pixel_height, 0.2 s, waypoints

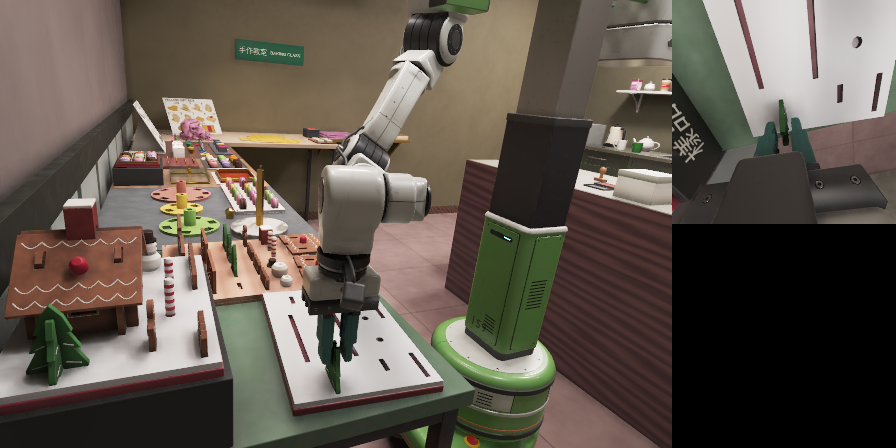R 25 348 499, 0 100 -1, 96 0 30, 21. Base. Camera 404, 2 31 95, 100 -7 0

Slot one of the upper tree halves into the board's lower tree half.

B500500500
